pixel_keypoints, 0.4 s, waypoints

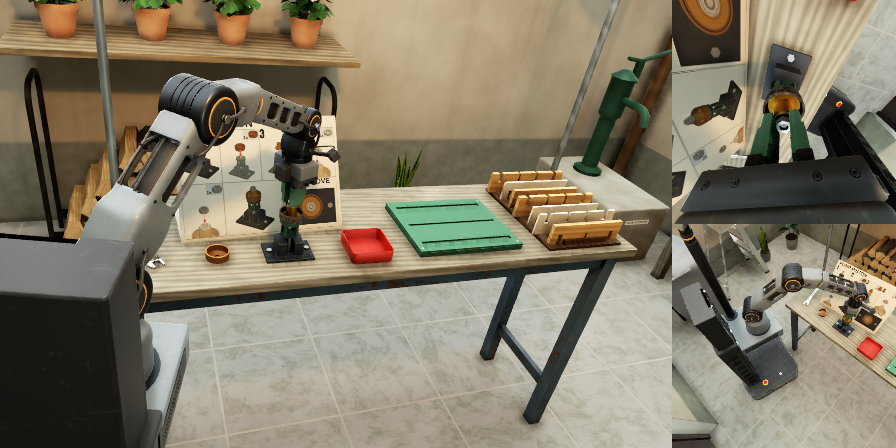R -100 -61 1269, -13 84 52, 69 45 -57, 16. Base. Camera 778, 12 -84 -52

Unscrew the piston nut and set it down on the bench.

R461389499448453502464466498
